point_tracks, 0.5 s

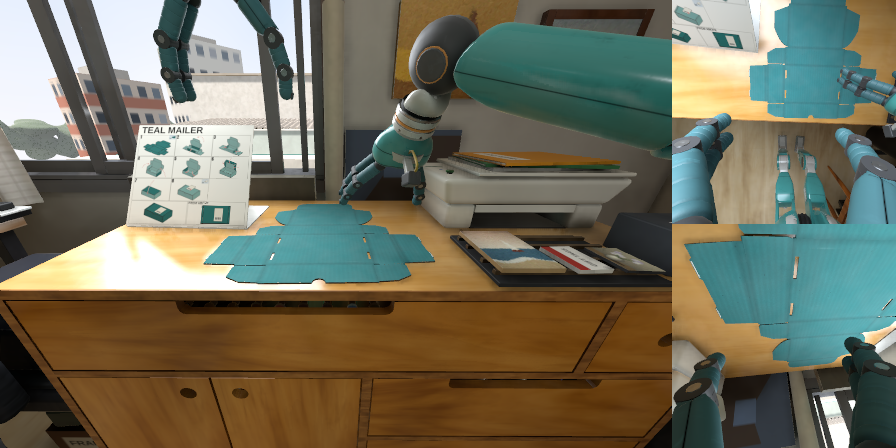R 88 -53 450, -13 56 82, -99 -5 -13, 126, tips 0 -75 146, 12 74 147, -12 74 147. L -131 -175 297, 2 85 53, 100 -1 -2, 115, tips 0 67 146, 12 -65 147, -12 -65 147. Base. Head 0 23. Camera 230, 0 -92 -39
0: (403.7, 143.4, 0.352)
1: (416.2, 198.0, 0.459)
2: (343.4, 193.0, 0.441)
3: (0.000, -0.075, 0.146)
4: (0.012, 0.074, 0.147)
5: (-0.012, 0.074, 0.147)
10: (202.4, -52.1, 0.234)
11: (285.1, 85.0, 0.296)
12: (180.1, 87.4, 0.298)
13: (0.000, 0.067, 0.146)
14: (0.012, -0.065, 0.147)
15: (-0.012, -0.065, 0.147)
base: (0.000, 0.000, 0.000)
head: (0.000, 0.401)

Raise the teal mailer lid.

0: (384.7, 177.0, 0.420)
1: (399.5, 217.5, 0.527)
2: (335.7, 214.0, 0.509)
10: (257.8, 85.3, 0.345)
11: (308.2, 153.6, 0.434)
12: (248.2, 156.0, 0.441)
13: (0.000, 0.055, 0.146)
14: (0.012, -0.057, 0.147)
15: (-0.012, -0.057, 0.147)
head: (-0.002, 0.398)
